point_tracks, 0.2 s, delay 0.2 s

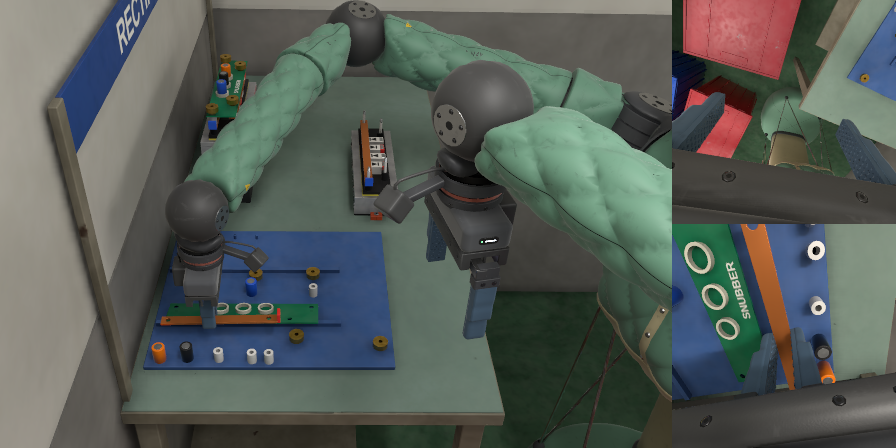R -201 146 1134, -2 79 61, 5 61 -79, 15. L 125 66 753, -2 79 61, -21 -60 77, 110. Base. Camera 876, 2 -79 -61
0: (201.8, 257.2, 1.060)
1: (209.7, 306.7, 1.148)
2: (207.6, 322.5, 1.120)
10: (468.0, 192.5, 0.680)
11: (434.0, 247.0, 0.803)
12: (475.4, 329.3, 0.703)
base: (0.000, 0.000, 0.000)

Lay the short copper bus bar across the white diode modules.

0: (238.8, 186.4, 1.085)
1: (242.2, 243.5, 1.165)
2: (244.8, 251.1, 1.150)
10: (468.5, 191.4, 0.681)
11: (434.5, 246.2, 0.804)
12: (475.9, 328.2, 0.703)
